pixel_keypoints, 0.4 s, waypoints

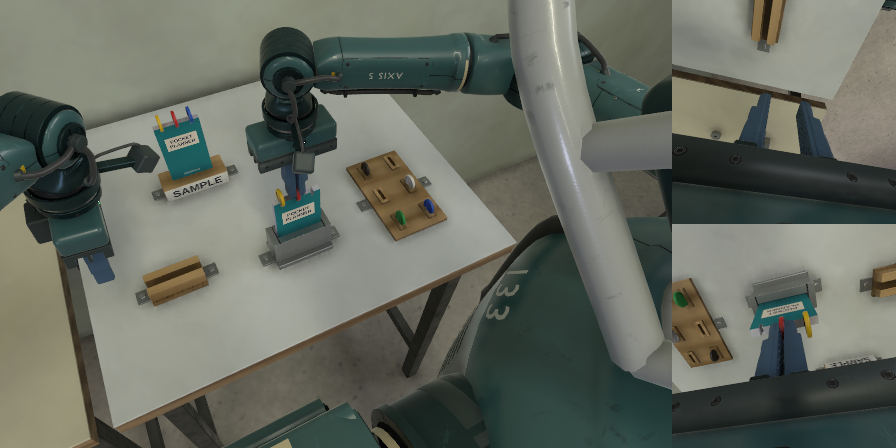R -60 -55 701, -3 61 80, -89 34 -29, 4. L -293 46 588, -12 62 78, 45 73 -51, 30. Base. Camera 1492, 2 -59 -81

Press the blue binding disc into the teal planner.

R455352502470438504447450499 L235459500
